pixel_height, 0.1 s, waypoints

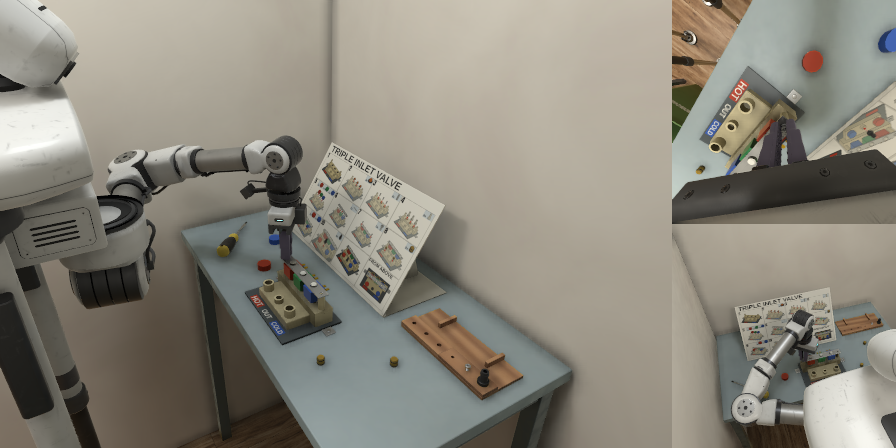R -103 557 918, 0 100 0, 11 0 99, 9. Base. Camera 646, 1 47 88, 100 -1 0

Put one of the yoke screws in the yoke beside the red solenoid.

R286250090500499500507 B499501500
